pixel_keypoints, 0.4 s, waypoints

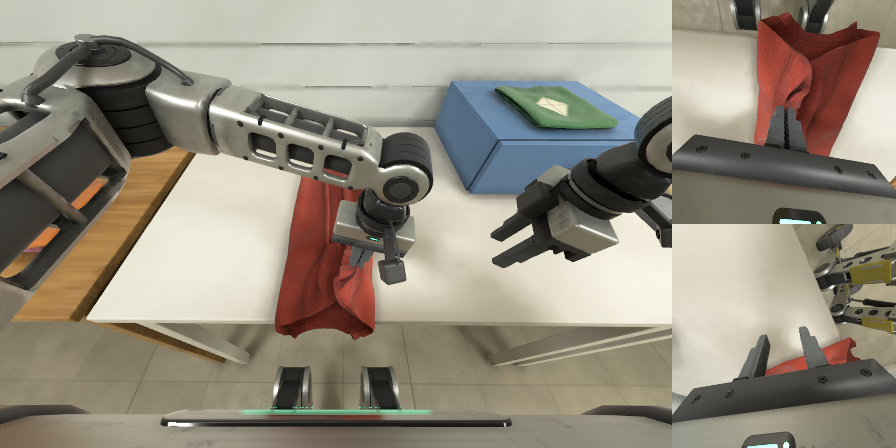R 267 37 359, -19 55 81, -36 73 -58, 42. L 40 65 408, -15 59 79, -97 -23 -1, 3. Base. Head 0 52. Camera 1216, 0 -62 -78

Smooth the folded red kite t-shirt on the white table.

R745461500 L542511562516560546524564548 B500500500
